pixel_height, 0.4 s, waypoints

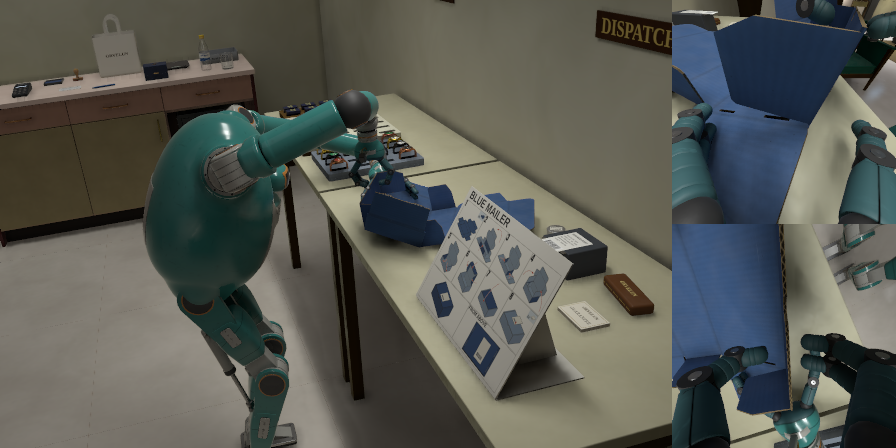R 49 763 1934, 6 100 -1, -96 6 26, 32, tips 0 -25 130, 12 24 131, -12 24 131. L 97 835 2007, 13 38 -92, -99 0 -14, 126, tips 0 84 140, 12 -83 141, -12 -83 141. Base. Camera 879, -4 41 91, 100 9 0

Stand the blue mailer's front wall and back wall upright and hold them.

R373189102500499499489t500503500i500492500m500492500 L389197043500501500500t500499500i500500500m500500500 B500500500
